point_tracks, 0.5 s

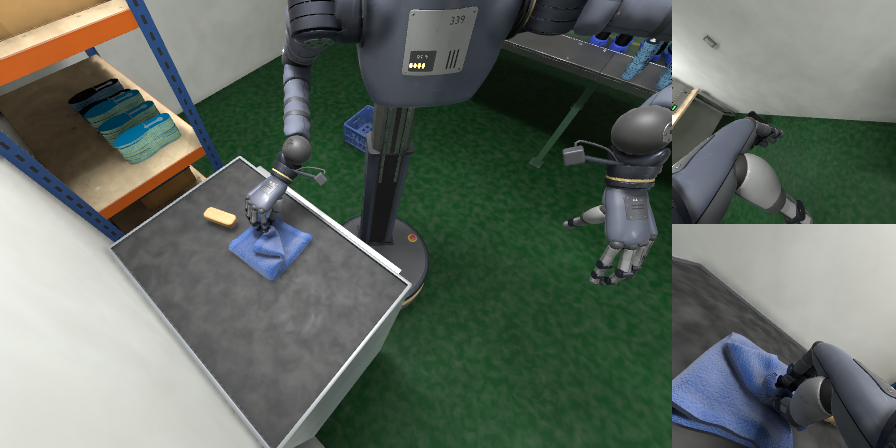R -190 11 817, -22 77 60, -57 40 -72, 2, tips 14 33 124, 21 50 125, 4 50 127, -13 47 121, -28 49 109. L 467 50 577, 3 54 84, -6 -84 54, 96, tips 15 12 123, 21 -106 124, 4 -106 125, -13 -107 122, -28 -104 102. Camera 727, -3 -54 -84
0: (267.8, 189.6, 0.745)
1: (266.8, 225.4, 0.825)
2: (260.8, 228.7, 0.809)
3: (0.014, 0.033, 0.124)
4: (0.021, 0.050, 0.125)
5: (0.004, 0.050, 0.127)
6: (-0.013, 0.047, 0.121)
7: (-0.028, 0.049, 0.109)
10: (633.0, 213.7, 0.476)
11: (568.2, 223.7, 0.609)
12: (598.5, 278.4, 0.546)
13: (0.015, 0.012, 0.123)
14: (0.021, -0.106, 0.124)
15: (0.004, -0.106, 0.125)
16: (-0.013, -0.107, 0.122)
17: (-0.028, -0.104, 0.102)

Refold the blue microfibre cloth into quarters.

0: (267.8, 189.7, 0.745)
1: (270.4, 223.5, 0.835)
2: (257.0, 230.9, 0.800)
3: (0.015, 0.025, 0.124)
4: (0.021, 0.070, 0.125)
5: (0.004, 0.070, 0.125)
6: (-0.012, 0.068, 0.121)
7: (-0.028, 0.067, 0.109)
10: (633.0, 213.7, 0.476)
11: (568.1, 223.7, 0.608)
12: (598.4, 278.4, 0.546)
